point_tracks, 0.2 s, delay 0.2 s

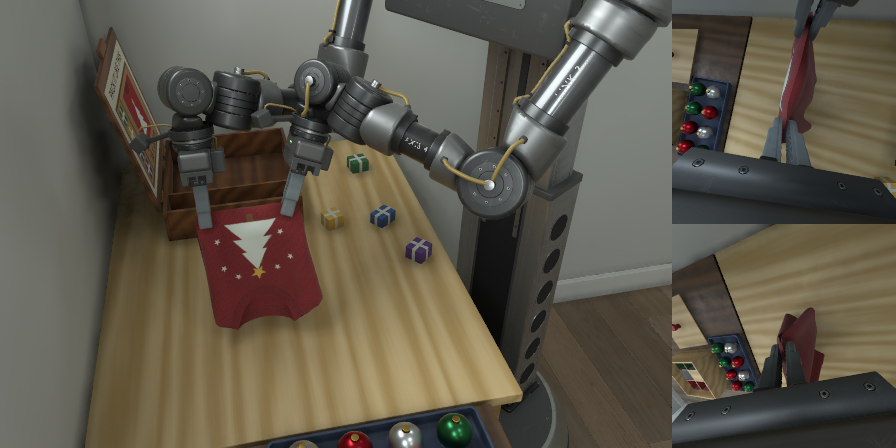R -213 -8 1056, 8 94 33, -18 -31 93, 7. L -80 -28 1074, -29 92 25, -18 -31 93, 8. Base. Camera 1610, -2 -81 -58
0: (192.8, 146.2, 1.017)
1: (204.1, 220.9, 1.044)
2: (204.2, 215.8, 1.069)
10: (306.8, 136.5, 1.044)
11: (285.6, 203.5, 1.087)
12: (287.5, 208.2, 1.061)
base: (0.000, 0.000, 0.000)

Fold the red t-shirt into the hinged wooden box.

0: (187.4, 140.6, 1.009)
1: (195.5, 216.8, 1.031)
2: (197.4, 212.3, 1.057)
10: (302.8, 136.3, 1.023)
11: (280.1, 204.5, 1.064)
12: (280.3, 208.7, 1.038)
